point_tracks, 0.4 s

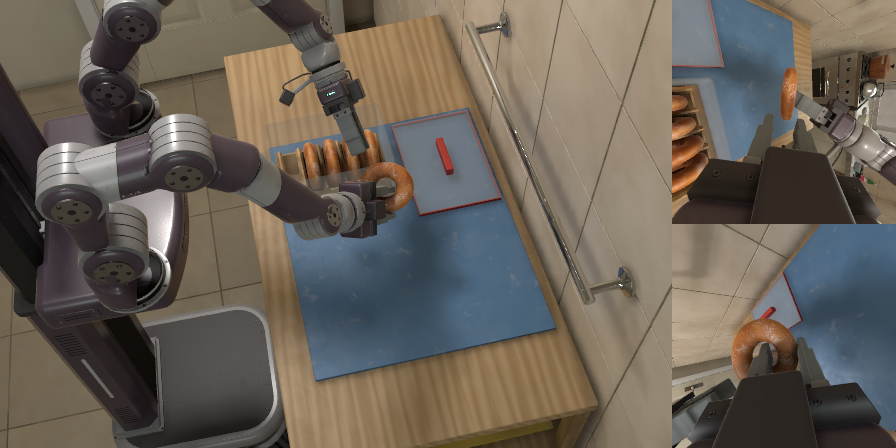R 91 -39 1486, 55 -14 83, 2 99 15, 37. L 41 -143 1484, 39 91 15, -18 24 -95, 31. Base. Camera 1392, -8 -56 -83
0: (350.0, 209.7, 1.387)
1: (384.5, 186.3, 1.482)
2: (385.0, 217.2, 1.490)
10: (332.2, 83.9, 1.466)
11: (355.4, 147.1, 1.460)
12: (359.7, 143.1, 1.508)
base: (0.000, 0.000, 0.000)

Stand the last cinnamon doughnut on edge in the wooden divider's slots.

0: (342.2, 210.8, 1.386)
1: (378.0, 186.0, 1.478)
2: (378.0, 215.1, 1.489)
10: (334.7, 86.0, 1.459)
11: (361.1, 148.1, 1.450)
12: (363.2, 145.3, 1.499)
